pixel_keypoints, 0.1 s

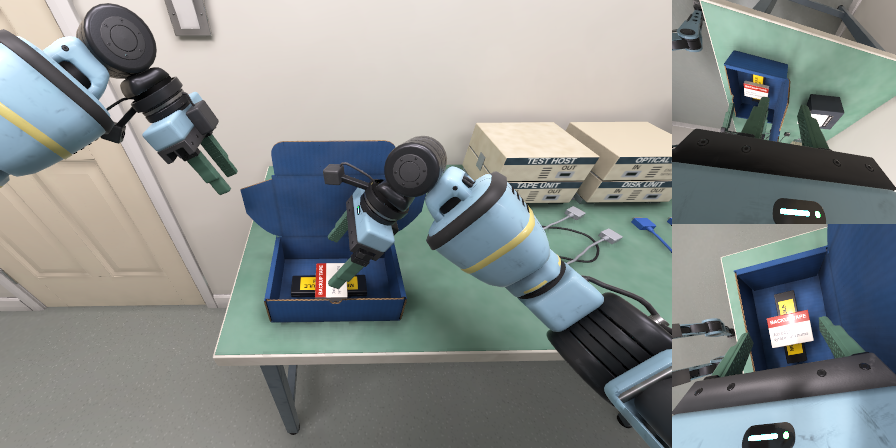R 1 56 510, -51 64 58, -2 -68 73, 93. L -183 -77 488, 39 67 64, -3 -68 73, 41. Base. Head -1 42. Camera 488, 0 -74 -67

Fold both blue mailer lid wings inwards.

R552455428514573451505496439 L337338507
